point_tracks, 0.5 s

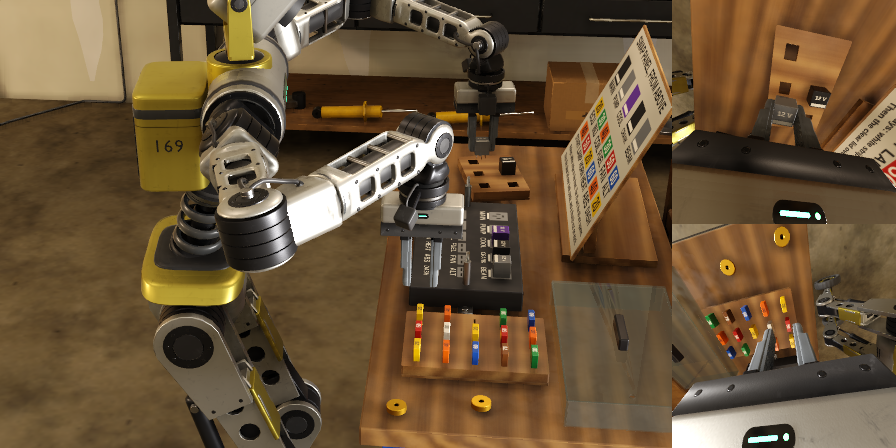R 119 73 1530, 1 89 45, -99 -4 10, 26. L 282 -155 2108, 1 89 46, 100 -2 2, 27. Base. Camera 913, 0 -89 -46
0: (421.7, 198.2, 1.476)
1: (435.7, 275.9, 1.528)
2: (402.9, 274.3, 1.533)
10: (484.2, 84.5, 2.053)
11: (492.7, 142.9, 2.109)
12: (468.7, 143.3, 2.108)
base: (0.000, 0.000, 0.000)

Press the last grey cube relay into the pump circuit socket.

0: (421.6, 198.5, 1.476)
1: (435.6, 276.1, 1.528)
2: (402.7, 274.6, 1.533)
10: (492.0, 94.0, 1.957)
11: (492.7, 156.4, 2.007)
12: (483.3, 153.8, 2.017)
